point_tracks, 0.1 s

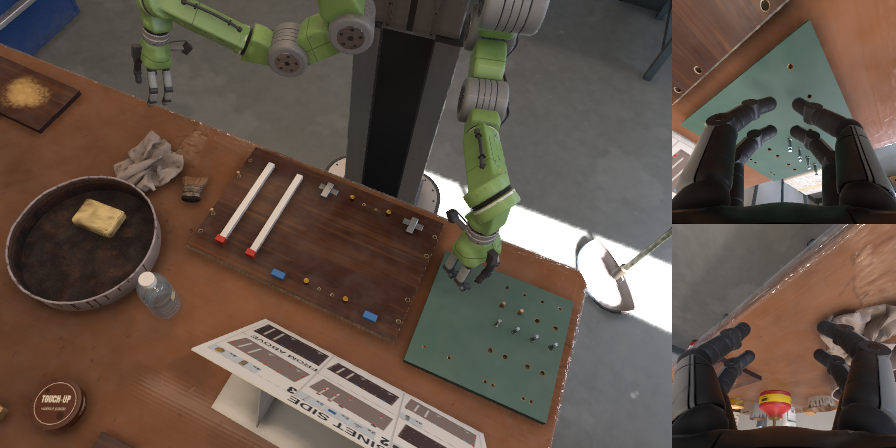R -474 -345 1297, -32 60 73, 50 76 -41, 72, tips 18 -44 146, 18 44 146, -18 44 146, -18 -44 146. L 282 110 1076, 4 62 78, 87 -41 28, 16, tips 18 16 146, 18 -16 147, -18 -16 146, -18 16 146. Base. Camera 1064, 3 -49 -87
0: (153.7, 48.8, 1.210)
1: (144.7, 77.1, 1.316)
2: (157.1, 100.6, 1.278)
3: (0.018, -0.044, 0.146)
4: (0.018, 0.044, 0.146)
5: (-0.018, 0.044, 0.146)
6: (-0.018, -0.044, 0.146)
10: (477.1, 241.5, 0.982)
11: (473.8, 271.0, 1.081)
12: (460.4, 278.4, 1.072)
13: (0.018, 0.016, 0.146)
14: (0.018, -0.016, 0.147)
15: (-0.018, -0.016, 0.146)
16: (-0.018, 0.016, 0.146)
base: (0.000, 0.000, 0.000)

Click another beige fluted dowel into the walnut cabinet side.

0: (153.7, 48.8, 1.210)
1: (144.6, 77.0, 1.316)
2: (157.1, 100.7, 1.278)
10: (505.4, 255.1, 0.970)
11: (500.4, 282.2, 1.070)
12: (488.7, 291.9, 1.058)
14: (0.018, -0.015, 0.147)
16: (-0.018, 0.015, 0.147)
